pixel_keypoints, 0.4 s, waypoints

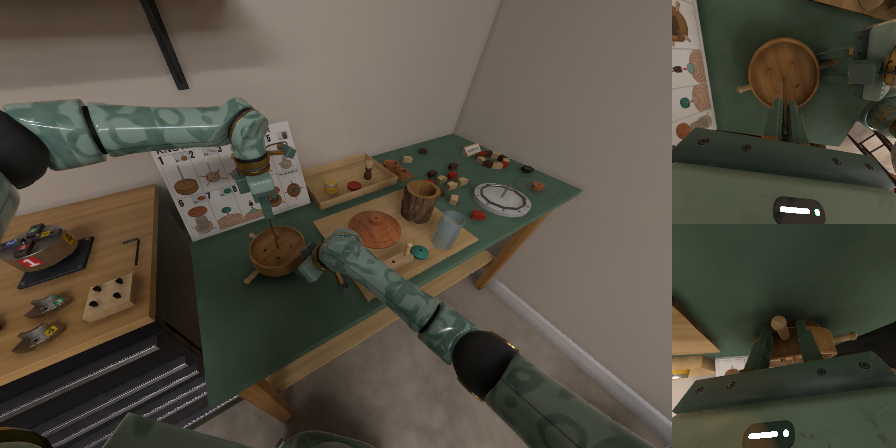R -92 117 627, -51 30 80, -57 58 -58, 34. L -171 -31 557, 0 72 70, 45 62 -64, 8. Base. Camera 554, 0 -72 -70

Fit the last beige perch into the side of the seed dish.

R488546483 L419418502432485506430478497 B500500500
